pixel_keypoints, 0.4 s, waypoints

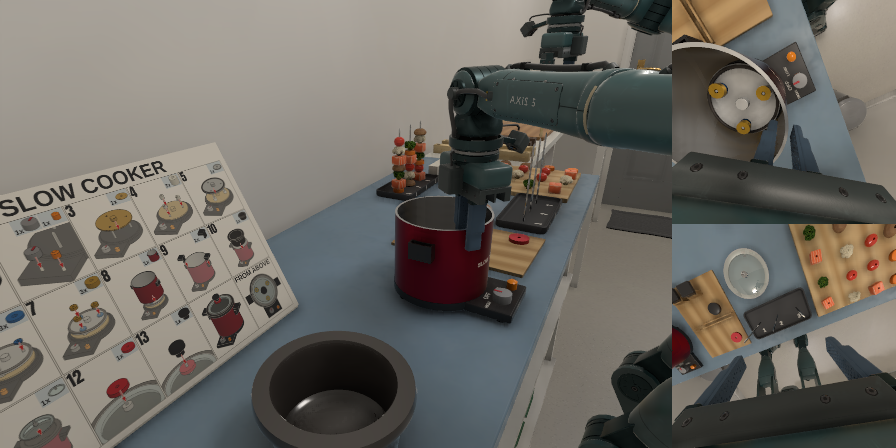R 479 -288 928, 4 92 38, 70 -30 65, 110. L 195 21 626, 4 92 39, 26 36 -90, 20. Base. Camera 399, -4 -92 -38

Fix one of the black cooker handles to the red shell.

R725214500 L637385489639513488622497495 B499500500
